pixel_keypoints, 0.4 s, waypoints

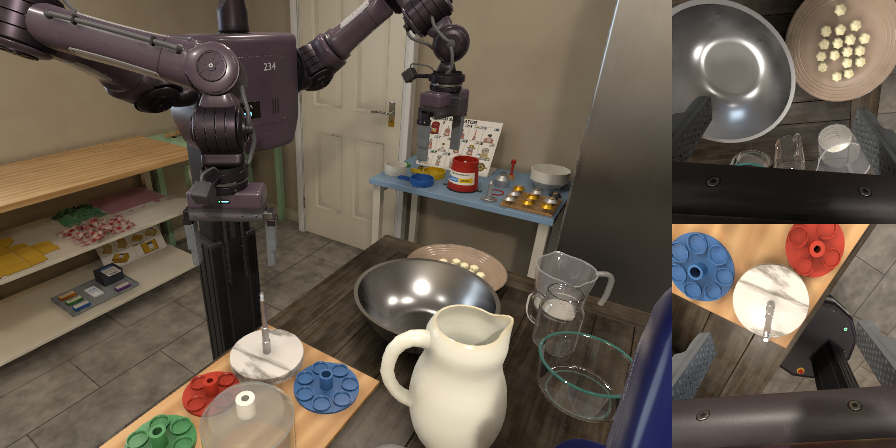R -164 53 699, 0 90 43, -100 -1 1, 110. L 219 -159 915, 0 90 43, 72 -30 63, 110. Base. Camera 618, 0 -90 -43

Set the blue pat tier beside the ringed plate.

R403444505438543514383557470 L613299506630381489578390532
